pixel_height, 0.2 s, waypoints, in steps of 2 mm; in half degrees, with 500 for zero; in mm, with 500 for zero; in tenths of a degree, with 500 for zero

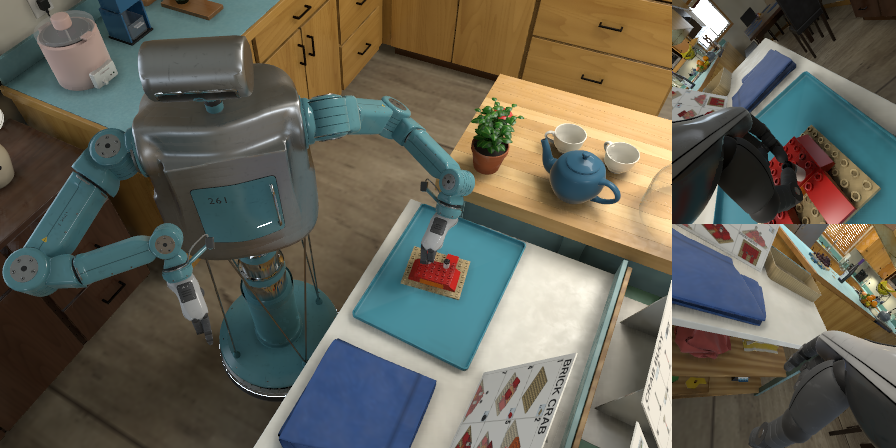R -367 1147 639, 0 100 0, 35 0 -94, 54, tips 15 0 124, 16 95 125, 6 43 74. L 179 1250 875, -1 100 -3, 46 3 89, 4, tips 17 -33 107, 18 -58 108, 7 -45 63. Base. Camera 2130, -4 78 62, 100 6 0

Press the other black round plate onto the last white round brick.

R204322491500500500501t500500500i500500500m500500500 L428257438500500500496t500490495i502510494m500500500 B500500500
